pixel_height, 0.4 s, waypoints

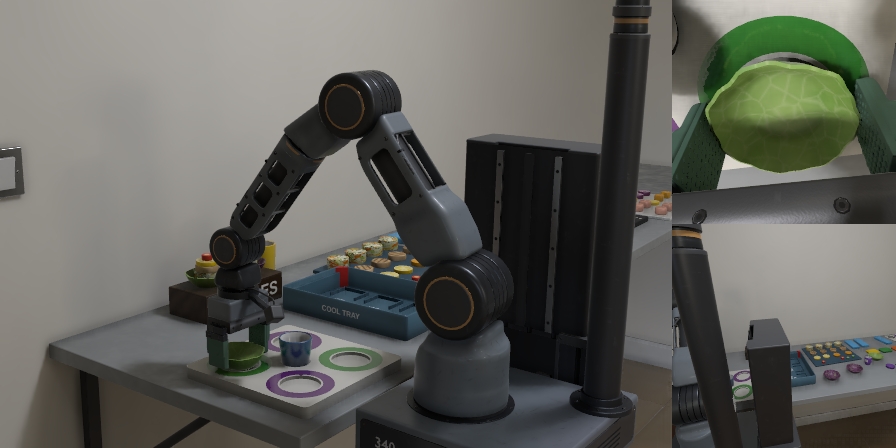R -163 568 1447, -1 100 0, -61 -1 -79, 87. Base. Camera 609, 0 23 97, 100 -1 0

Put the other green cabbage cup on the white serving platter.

R238352040500500500507 B500500500
